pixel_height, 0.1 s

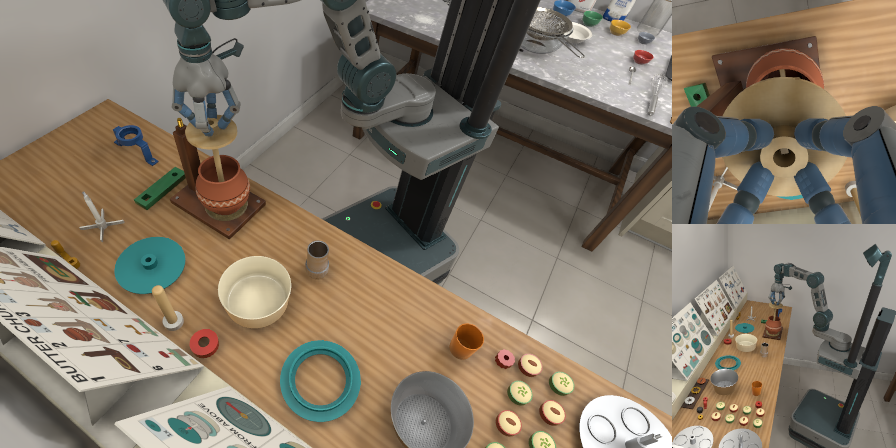R -232 625 759, 0 100 1, 3 1 -100, 31, tips 0 -24 157, 25 0 157, 0 25 157, -25 0 157. Base. Camera 921, 5 79 62, 100 -7 0

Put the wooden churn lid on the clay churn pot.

R210126280500500500485t500507497i488500495m500488495r510500496
